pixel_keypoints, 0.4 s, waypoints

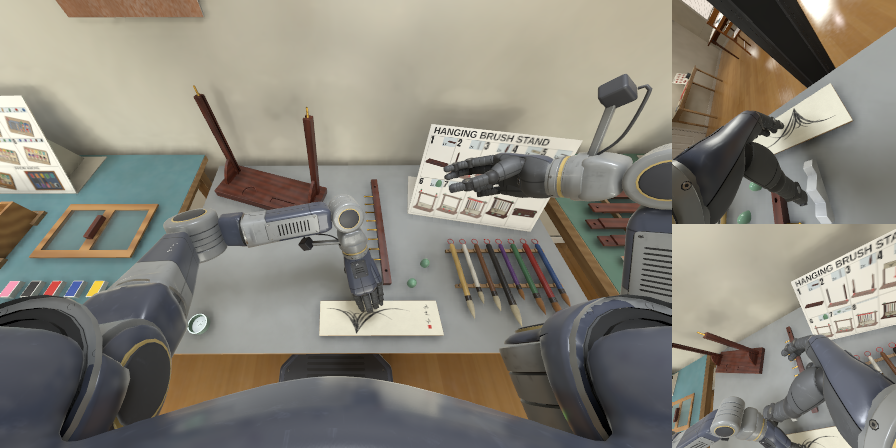R 226 -86 428, -88 17 44, 32 -46 83, 82, tips 15 -2 125, 24 95 126, 7 95 125, -10 40 66, -21 39 60. L 60 167 603, 14 43 89, -23 -86 45, 96, tips 15 13 123, 21 -104 125, 4 -106 125, -13 -107 122, -28 -104 102. Base. Head 0 57. Camera 675, 0 -54 -84

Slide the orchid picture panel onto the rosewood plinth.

R695405500620446494613420505t500500500i500500500m500500500r500500500l500501500 L546615448536598458540671435t501500500i500499499m500500500r500500500l500500500 B500500500 E500499
